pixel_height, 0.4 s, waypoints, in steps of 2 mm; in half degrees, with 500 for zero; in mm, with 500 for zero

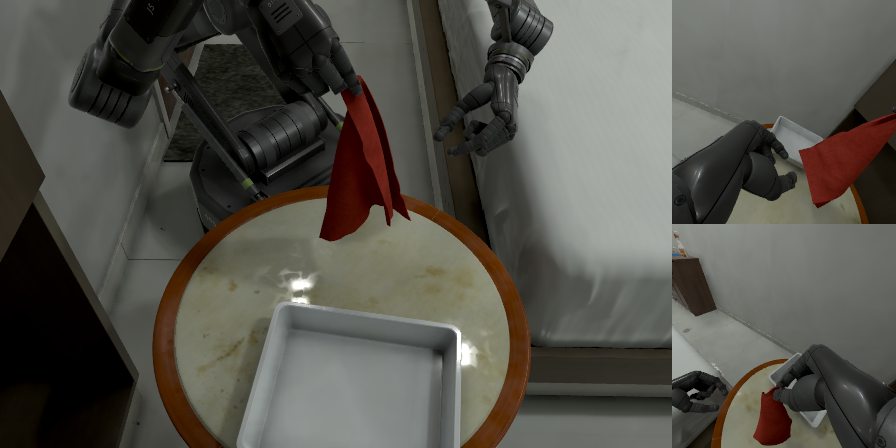R 19 382 569, 50 85 18, 32 0 -95, 0, tips 15 40 126, 16 53 126, 6 45 63, -10 43 56, -22 42 51. L 166 525 635, -80 49 -35, -40 -2 92, 11, tips 15 -29 124, 15 -66 125, 6 -43 74, -10 -40 66, -22 -39 59. Camera 1274, 0 74 67, 100 0 0

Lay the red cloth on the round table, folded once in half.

R349081446500476499500t502519493i504482493m500500500r500500500l501499500 L441142370500511505495t500496499i500504500m500499500r500500499l500500500
